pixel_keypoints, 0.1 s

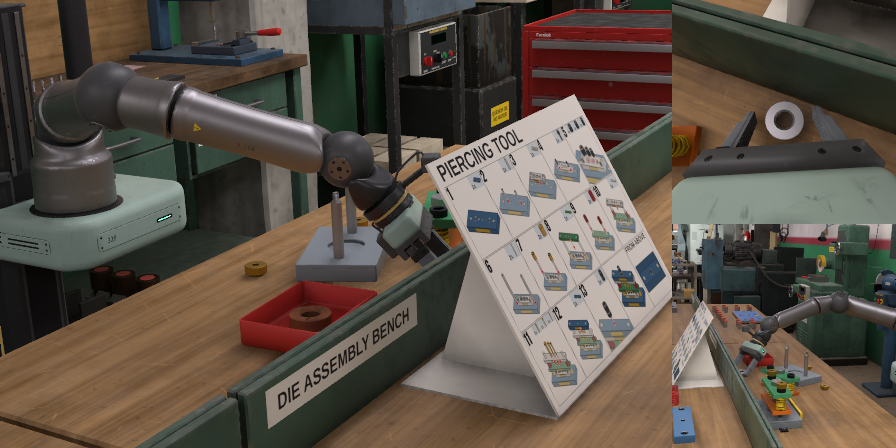R 165 72 1559, 68 72 14, -12 29 -95, 81. Base. Camera 552, -5 -96 -29

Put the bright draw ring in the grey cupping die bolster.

R559483500617565488616586513
